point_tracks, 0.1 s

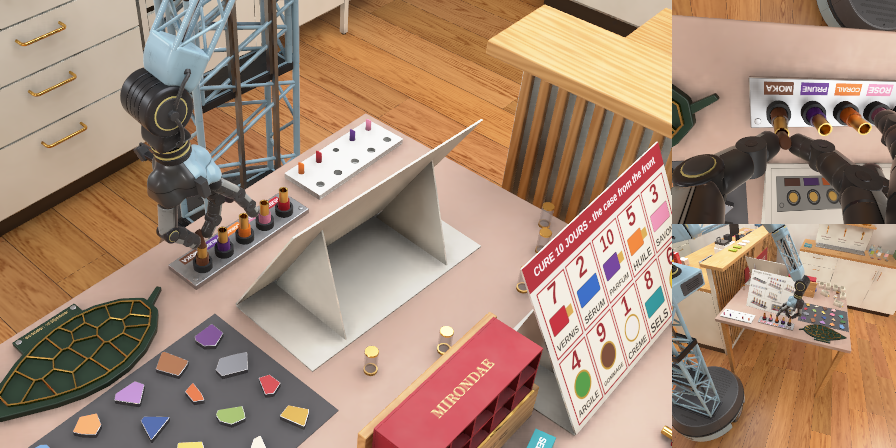R -231 14 1507, 12 70 71, 68 -58 46, 6, tips 0 -16 175, 30 95 176, 0 14 177, -30 95 177. Base. Camera 1982, 2 -74 -68
0: (181.2, 179.2, 1.422)
1: (192.5, 235.7, 1.501)
2: (203.9, 226.9, 1.513)
3: (0.000, -0.016, 0.175)
4: (0.030, 0.095, 0.176)
5: (0.000, 0.014, 0.177)
6: (-0.030, 0.095, 0.177)
base: (0.000, 0.000, 0.000)

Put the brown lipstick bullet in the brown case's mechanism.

0: (182.0, 185.6, 1.431)
1: (194.4, 240.5, 1.511)
2: (203.2, 233.6, 1.520)
3: (0.000, -0.010, 0.173)
5: (0.000, 0.004, 0.174)
6: (-0.030, 0.095, 0.176)
